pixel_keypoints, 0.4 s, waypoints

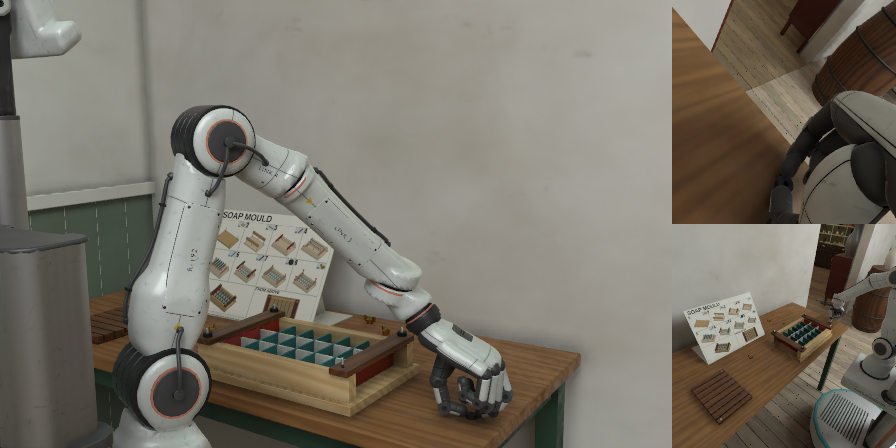R 242 348 1304, 3 99 15, 97 1 -26, 2, tips 25 48 154, 26 83 156, 9 61 97, -14 57 87, -30 57 79. Base. Camera 558, -2 -99 -16

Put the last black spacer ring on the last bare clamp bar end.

R634669496630766496639766497t501510496i502490496m500500494r500501494l500502496 B500500500
